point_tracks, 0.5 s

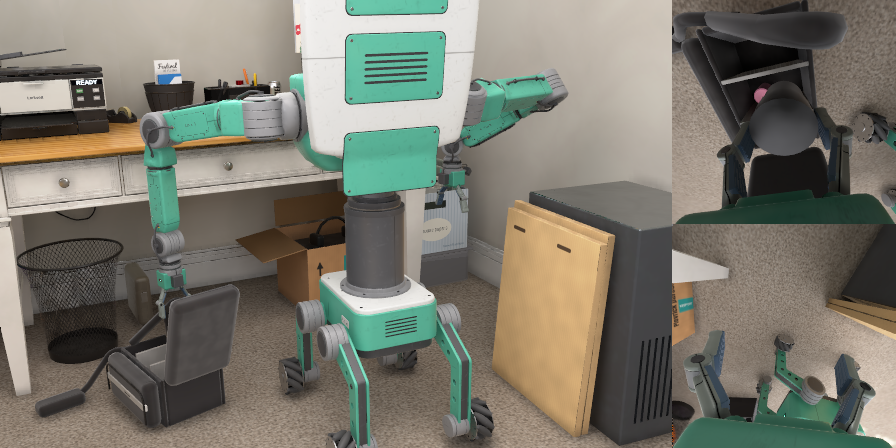R 390 -52 2262, 3 96 27, 50 22 -84, 116. L -488 264 2036, 3 96 27, 77 -19 61, 69. Base. Camera 1070, -3 -96 -27
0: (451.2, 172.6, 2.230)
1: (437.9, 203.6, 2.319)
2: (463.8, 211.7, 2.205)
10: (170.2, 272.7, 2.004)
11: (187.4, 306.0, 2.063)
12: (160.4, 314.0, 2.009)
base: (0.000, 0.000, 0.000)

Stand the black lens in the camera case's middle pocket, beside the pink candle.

0: (451.3, 172.6, 2.230)
1: (437.9, 203.6, 2.319)
2: (463.9, 211.7, 2.205)
10: (171.8, 289.6, 2.017)
11: (187.5, 322.6, 2.074)
12: (163.5, 330.2, 2.025)
base: (0.000, 0.000, -0.001)
